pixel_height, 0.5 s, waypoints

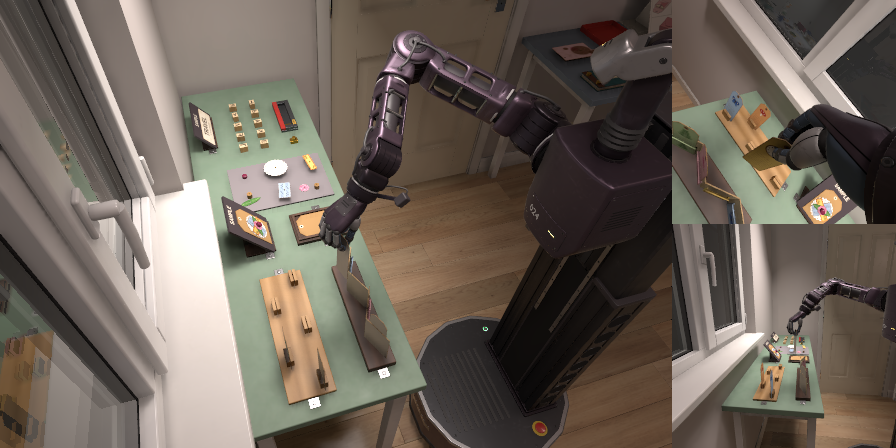R 18 788 619, 1 100 -3, -81 -1 -58, 0, tips 13 35 104, 18 45 103, 4 44 103, -11 57 103, -24 59 92. Base. Camera 1056, 0 76 65, 100 0 0

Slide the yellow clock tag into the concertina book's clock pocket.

R365242237498478499500t499510496i499494498m500496498r500501500l500501500
